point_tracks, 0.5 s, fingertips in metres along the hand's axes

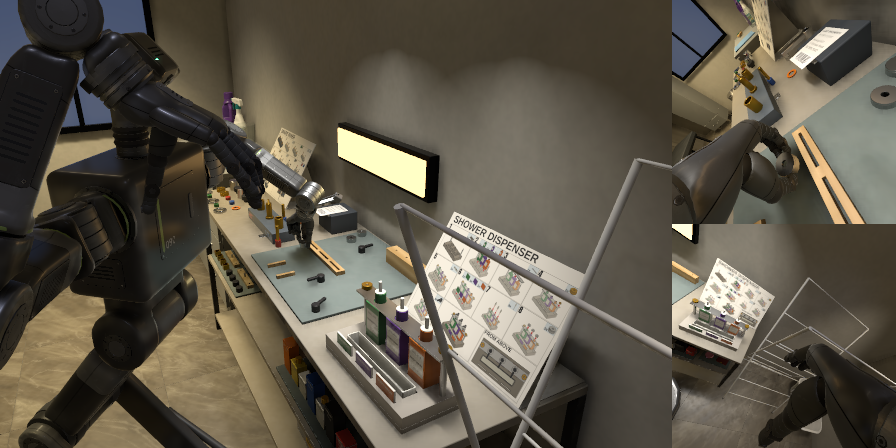R -156 -29 583, 2 93 37, 97 -11 22, 96, tips 15 -12 123, 21 106 124, 4 106 125, -13 107 122, -28 104 102. L -103 61 1691, 3 93 37, 42 33 -85, 28, tips 16 -26 124, 23 -69 125, 6 -70 125, -10 -42 56, -22 -42 51. Base. Camera 736, -2 -93 -37
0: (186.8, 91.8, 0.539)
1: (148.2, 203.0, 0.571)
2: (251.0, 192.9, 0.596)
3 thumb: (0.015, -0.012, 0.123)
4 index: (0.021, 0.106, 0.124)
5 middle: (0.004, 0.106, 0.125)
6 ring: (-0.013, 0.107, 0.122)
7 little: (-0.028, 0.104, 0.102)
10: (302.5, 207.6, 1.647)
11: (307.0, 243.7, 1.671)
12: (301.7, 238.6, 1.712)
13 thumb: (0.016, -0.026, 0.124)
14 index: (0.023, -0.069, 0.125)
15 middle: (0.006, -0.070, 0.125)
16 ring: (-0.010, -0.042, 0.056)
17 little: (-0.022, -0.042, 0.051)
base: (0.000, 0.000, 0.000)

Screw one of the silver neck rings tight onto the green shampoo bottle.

0: (186.7, 92.1, 0.538)
1: (148.0, 203.3, 0.570)
2: (250.9, 193.2, 0.595)
10: (312.4, 209.0, 1.543)
11: (315.1, 246.8, 1.572)
12: (313.1, 242.6, 1.602)
13 thumb: (0.017, -0.048, 0.117)
14 index: (0.022, -0.058, 0.123)
15 middle: (0.006, -0.058, 0.121)
16 ring: (-0.010, -0.043, 0.056)
17 little: (-0.021, -0.041, 0.052)
